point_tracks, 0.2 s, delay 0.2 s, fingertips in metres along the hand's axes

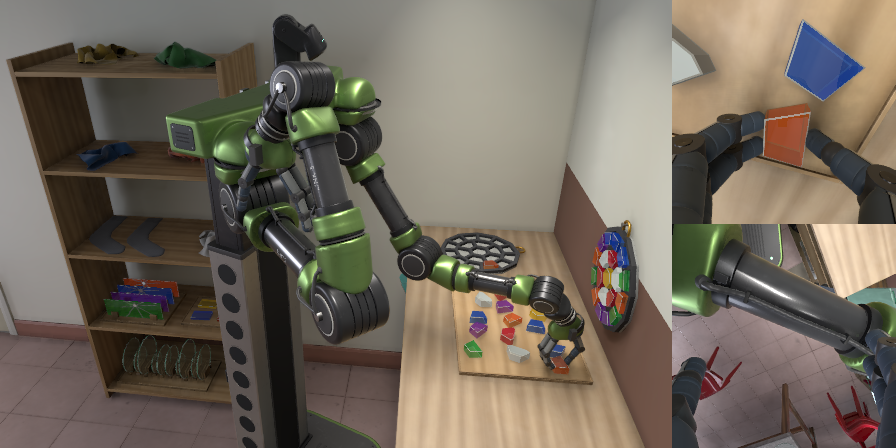R -106 -21 935, 2 89 46, 87 22 -45, 126, tips 0 -75 146, 12 74 147, -12 74 147. L 607 373 1465, 2 89 46, 100 -6 7, 30, tips 0 25 145, 12 -23 146, -12 -22 147. Base. Camera 1855, -2 -89 -46
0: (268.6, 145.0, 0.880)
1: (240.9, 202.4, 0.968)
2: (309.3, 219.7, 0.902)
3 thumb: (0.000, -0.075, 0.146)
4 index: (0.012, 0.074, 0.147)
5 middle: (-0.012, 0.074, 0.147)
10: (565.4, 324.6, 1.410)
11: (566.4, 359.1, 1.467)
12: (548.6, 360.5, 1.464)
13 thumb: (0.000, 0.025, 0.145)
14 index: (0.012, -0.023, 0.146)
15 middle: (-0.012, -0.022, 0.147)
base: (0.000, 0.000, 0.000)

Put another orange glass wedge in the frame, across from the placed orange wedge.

0: (268.4, 145.0, 0.880)
1: (240.8, 202.4, 0.968)
2: (309.2, 219.7, 0.902)
10: (566.8, 312.6, 1.399)
11: (565.1, 348.0, 1.455)
12: (552.6, 349.0, 1.453)
13 thumb: (0.000, 0.016, 0.142)
14 index: (0.012, -0.016, 0.145)
15 middle: (-0.012, -0.015, 0.145)
